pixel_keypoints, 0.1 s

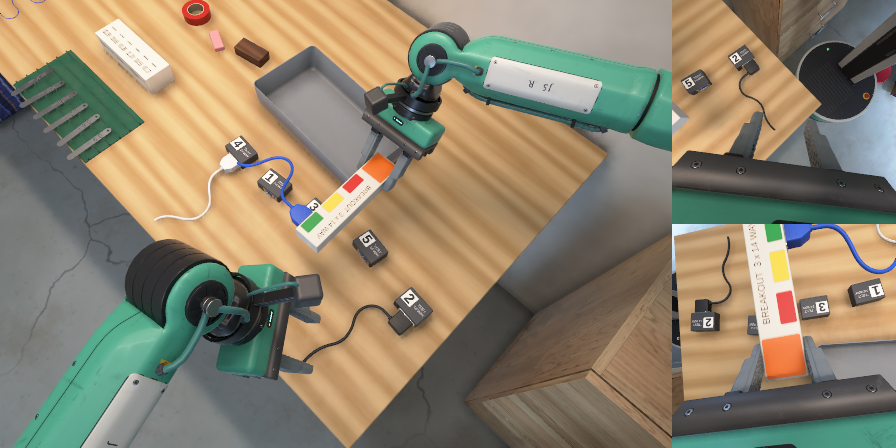R 66 -82 761, -35 70 63, -73 -62 29, 45. L -37 143 573, 47 42 77, -13 90 -41, 50. Camera 799, 2 -41 -91

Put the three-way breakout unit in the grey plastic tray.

R574321504546427507525393506 L405637497462721497471635497
